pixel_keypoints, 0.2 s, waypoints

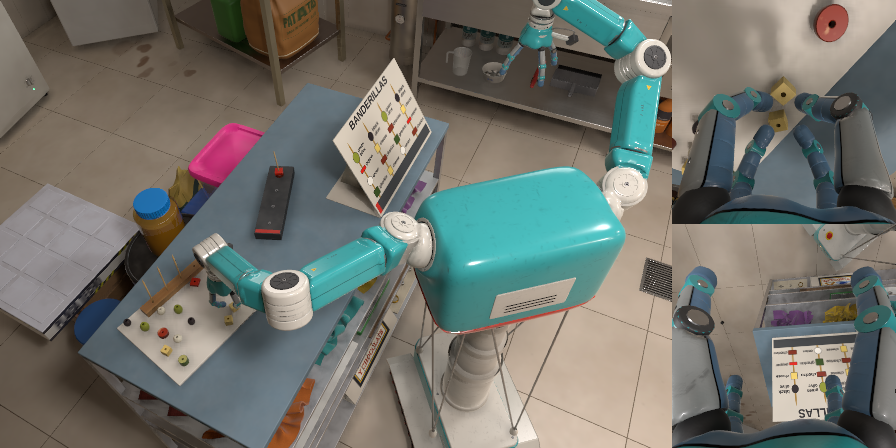R 515 -422 1473, 5 62 78, -97 20 -10, 126, tips 0 -73 123, 72 0 123, 0 72 123, -72 0 123. L -279 196 1454, 5 61 79, 76 -54 37, 30, tips 0 22 123, 22 0 123, 0 -22 123, -22 0 123. Base. Camera 1313, -5 -62 -78

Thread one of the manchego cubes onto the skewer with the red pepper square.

R701203500 L385575509404603509386621507t500500500i499500500m500501500r500500500 B500500500
